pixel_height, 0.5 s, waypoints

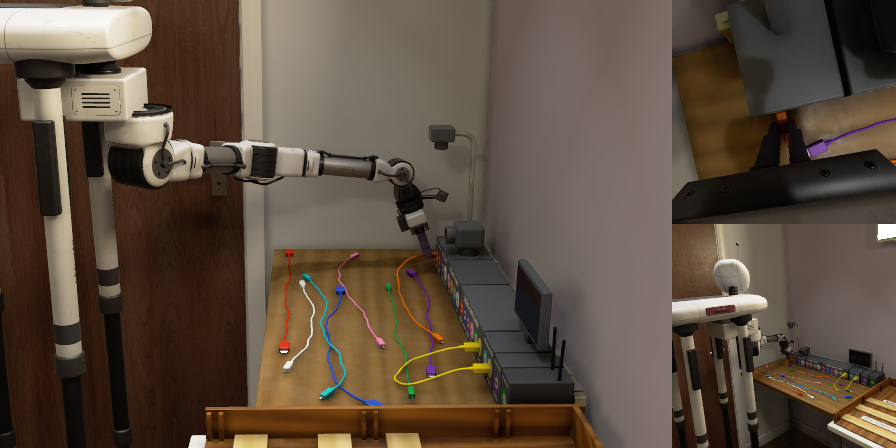R 240 678 2055, 35 94 1, 3 0 -100, 12. Base. Camera 728, 0 28 96, 100 -1 0

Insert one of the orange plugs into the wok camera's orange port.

R426251050500500499515 B500500500
